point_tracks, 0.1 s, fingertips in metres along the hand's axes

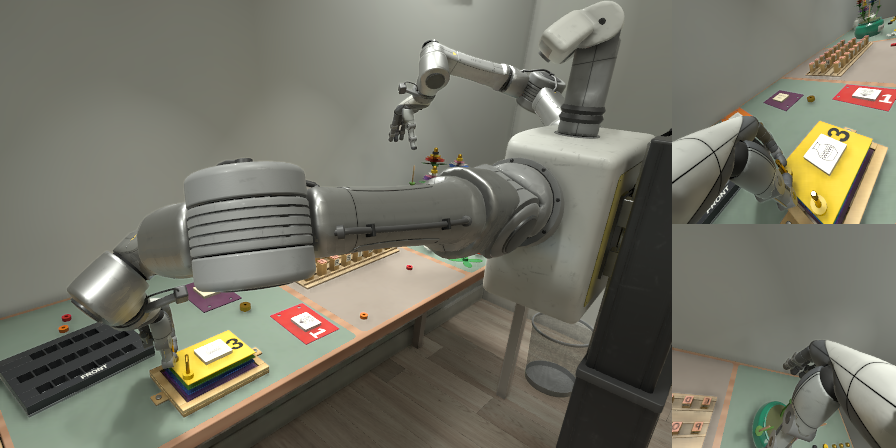R 198 -247 1356, -5 93 37, -31 -36 88, 104, tips 9 -10 133, 25 112 135, 7 113 135, -11 113 131. L -285 230 795, 20 90 40, 29 34 -90, 2, tips 18 -38 122, 19 -65 124, 7 -48 74, -11 -44 65. Base. Camera 569, 5 -93 -36
0: (405.6, 99.0, 1.312)
1: (410.8, 144.7, 1.302)
2: (392.5, 136.3, 1.410)
3 thumb: (0.009, -0.010, 0.133)
4 index: (0.025, 0.112, 0.135)
5 middle: (0.007, 0.113, 0.135)
6 ring: (-0.011, 0.113, 0.131)
10: (147.3, 297.8, 0.747)
11: (171.9, 358.5, 0.785)
12: (172.2, 350.9, 0.805)
13 thumb: (0.018, -0.038, 0.122)
14 index: (0.019, -0.065, 0.124)
15 middle: (0.007, -0.048, 0.074)
16 ring: (-0.011, -0.044, 0.065)
base: (0.000, 0.000, 0.000)

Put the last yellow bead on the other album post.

0: (405.6, 99.0, 1.312)
1: (410.8, 144.7, 1.302)
2: (392.5, 136.4, 1.411)
10: (147.0, 297.7, 0.747)
11: (171.5, 359.0, 0.784)
12: (172.0, 350.3, 0.806)
13 thumb: (0.017, -0.034, 0.122)
14 index: (0.018, -0.067, 0.124)
15 middle: (0.007, -0.047, 0.074)
16 ring: (-0.011, -0.044, 0.067)
